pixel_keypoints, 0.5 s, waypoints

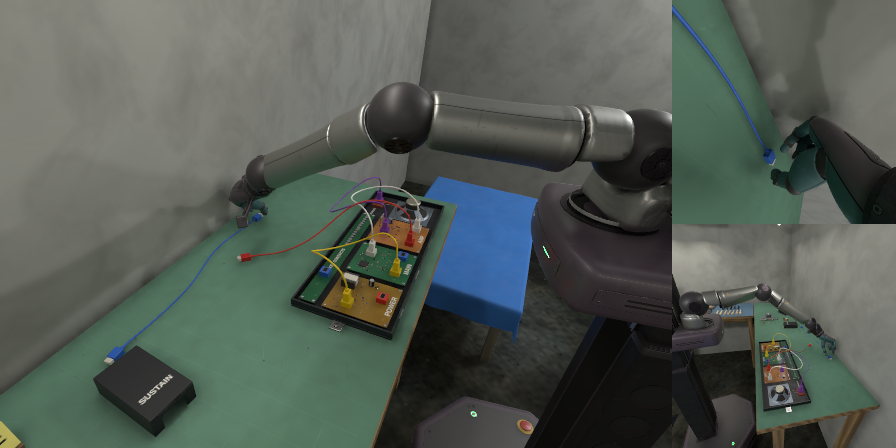R -211 -37 1029, 23 38 90, -92 -23 33, 16, tips 15 25 125, 15 68 125, 7 43 74, -10 40 66, -22 39 60. Base. Camera 557, 4 -85 -53

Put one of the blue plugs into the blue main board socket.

R393469507425491507412485511t500500499i500501501m500500500r500500499l500500500 B500500501
